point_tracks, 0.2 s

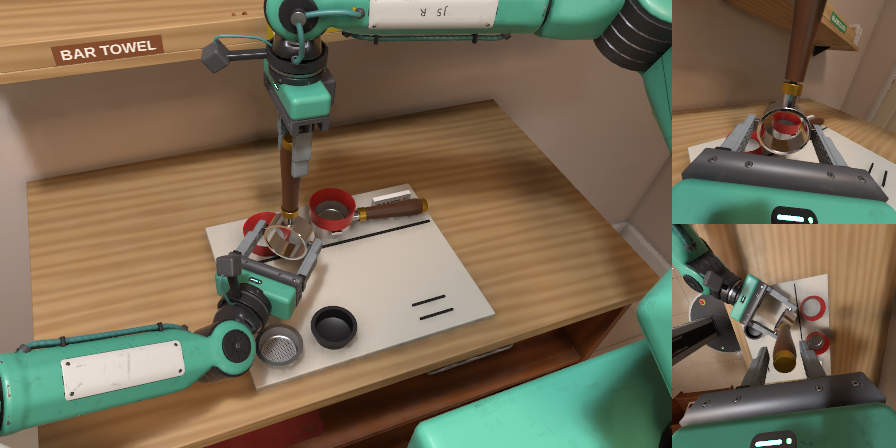R -56 -90 739, -9 70 71, -36 -69 63, 45. L -72 22 849, 36 -66 66, 93 31 -19, 81. Base. Camera 759, 8 -68 -73
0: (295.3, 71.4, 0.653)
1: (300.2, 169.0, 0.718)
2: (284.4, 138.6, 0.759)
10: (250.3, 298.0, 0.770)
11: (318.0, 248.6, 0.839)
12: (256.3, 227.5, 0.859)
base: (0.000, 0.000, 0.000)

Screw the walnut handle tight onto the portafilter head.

0: (296.2, 71.5, 0.653)
1: (302.5, 168.7, 0.719)
2: (283.2, 139.0, 0.758)
10: (250.6, 297.9, 0.769)
11: (315.1, 247.3, 0.840)
12: (259.6, 228.2, 0.857)
